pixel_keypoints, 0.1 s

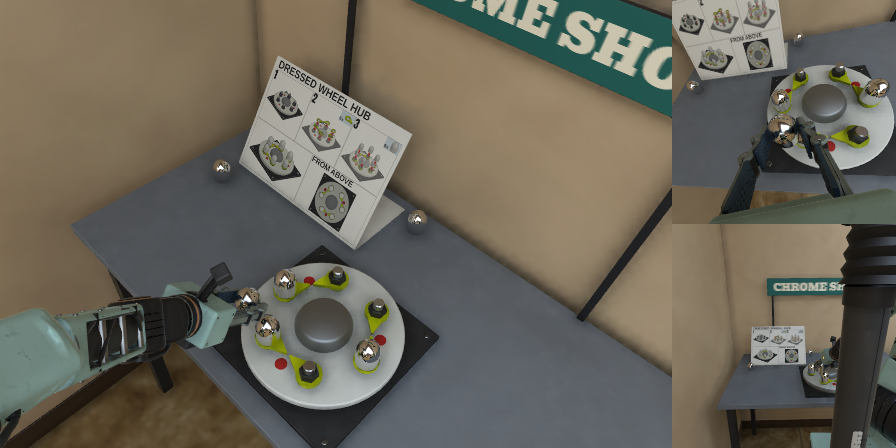R -160 140 927, 32 4 95, 85 42 -31, 45. Base. Camera 951, 6 -67 -74

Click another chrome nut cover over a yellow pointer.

R389648483420626481443653478 B500500500
